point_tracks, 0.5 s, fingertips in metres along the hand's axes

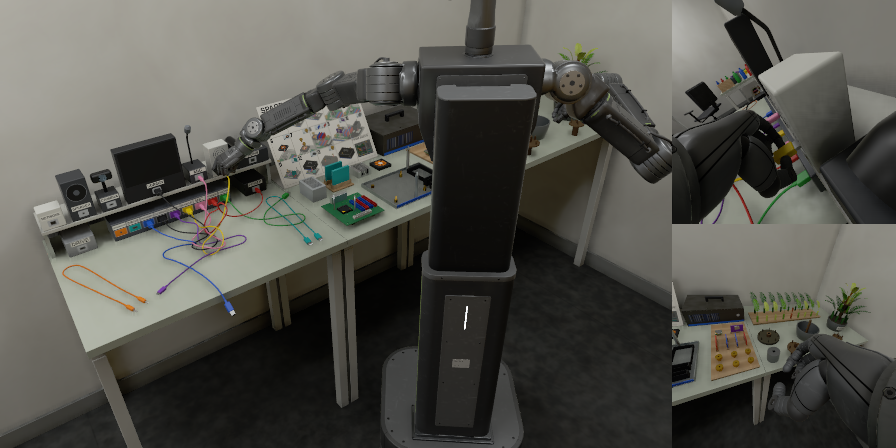R 677 -323 1691, -45 70 56, 19 -54 82, 8, tips 15 25 91, 15 55 92, 5 36 62, -8 34 56, -18 33 50. L -371 -164 1809, -20 72 67, 86 -20 47, 3, tips 14 -29 89, 15 -51 92, 5 -37 53, -9 -36 47, -18 -35 43. Base. Camera 935, -5 -84 -54
0: (579.4, 87.2, 1.624)
1: (553.0, 121.1, 1.679)
2: (551.7, 117.7, 1.702)
3 thumb: (0.015, 0.025, 0.091)
4 index: (0.015, 0.055, 0.092)
5 middle: (0.005, 0.036, 0.062)
6 ring: (-0.008, 0.034, 0.056)
7 little: (-0.018, 0.033, 0.050)
10: (226.1, 144.6, 1.729)
11: (227.0, 173.3, 1.815)
12: (220.5, 174.4, 1.804)
13 thumb: (0.014, -0.029, 0.089)
14 index: (0.015, -0.051, 0.092)
15 middle: (0.005, -0.037, 0.053)
16 ring: (-0.009, -0.036, 0.047)
17 little: (-0.018, -0.035, 0.043)
base: (0.000, 0.000, 0.000)

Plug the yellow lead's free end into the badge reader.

0: (579.2, 87.2, 1.624)
1: (552.8, 121.1, 1.680)
2: (551.5, 117.6, 1.703)
10: (228.7, 145.4, 1.731)
11: (226.0, 171.5, 1.821)
12: (220.3, 172.3, 1.811)
13 thumb: (0.017, -0.053, 0.072)
14 index: (0.021, -0.025, 0.069)
17 little: (-0.018, -0.034, 0.043)
base: (0.000, 0.000, 0.001)
